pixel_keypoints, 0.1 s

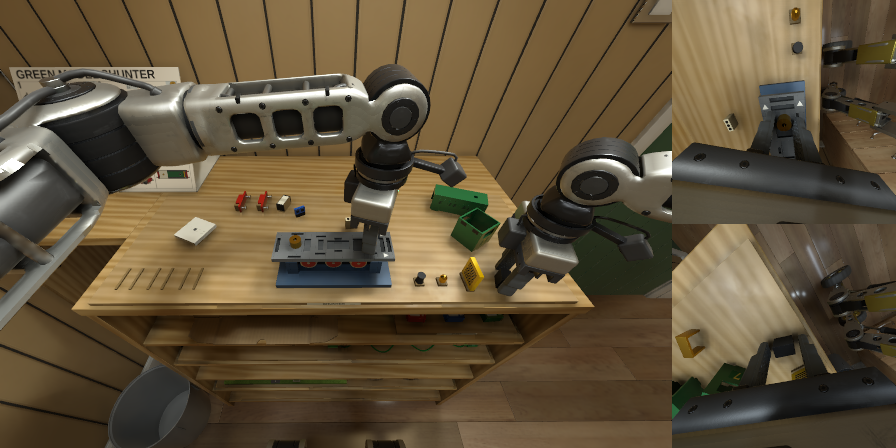R 289 90 425, 0 71 71, -35 66 -67, 40. L 58 24 403, 0 70 71, -33 67 -66, 26. Base. Head 0 45. Camera 395, 0 -71 -71

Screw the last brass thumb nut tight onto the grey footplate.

R709504500 L544427503538537498531505502 B500500500
